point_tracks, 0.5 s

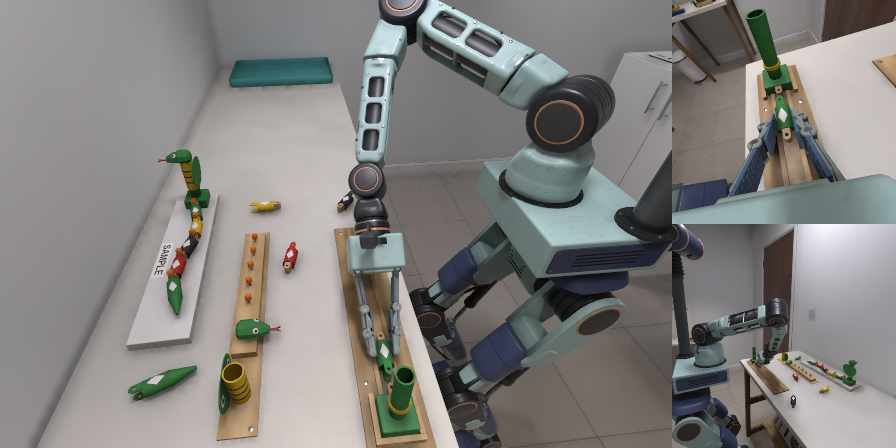R 80 201 619, 7 98 -18, -100 6 -8, 26. Base. Camera 589, -1 -77 -63
0: (375.2, 270.1, 0.641)
1: (395.2, 339.4, 0.620)
2: (368.5, 341.7, 0.617)
base: (0.000, 0.000, 0.000)

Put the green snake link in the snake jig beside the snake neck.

0: (375.5, 274.0, 0.636)
1: (395.2, 343.9, 0.616)
2: (369.4, 346.2, 0.613)
